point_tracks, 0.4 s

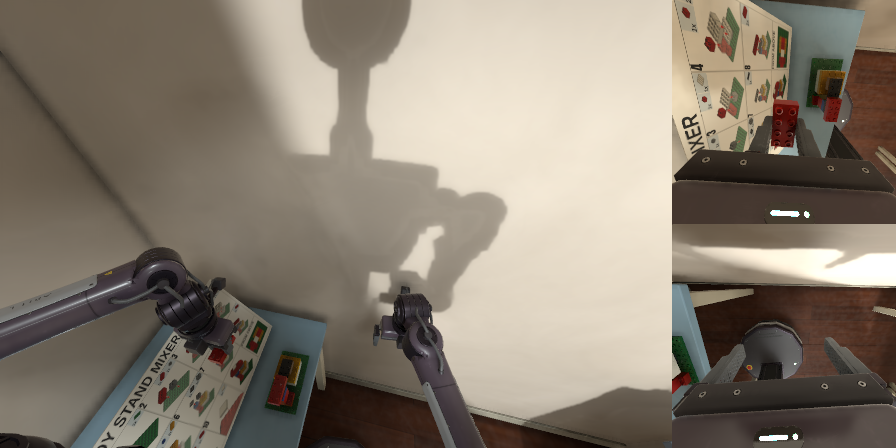R 177 351 688, 0 74 68, 99 7 -8, 110. L -281 300 572, 0 74 68, 98 15 -16, 30. Base. Camera 872, 0 -73 -68
0: (403.2, 324.2, 0.607)
1: (373.0, 339.8, 0.693)
2: (417.7, 344.6, 0.683)
10: (201.1, 323.6, 0.491)
11: (229.4, 347.9, 0.568)
12: (210.9, 343.1, 0.576)
base: (0.000, 0.000, 0.000)

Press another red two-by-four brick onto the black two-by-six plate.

0: (403.5, 324.4, 0.607)
1: (373.1, 340.0, 0.693)
2: (417.9, 344.8, 0.683)
10: (257.3, 334.6, 0.549)
11: (274.0, 354.5, 0.628)
12: (260.5, 351.6, 0.633)
base: (0.000, 0.000, -0.001)
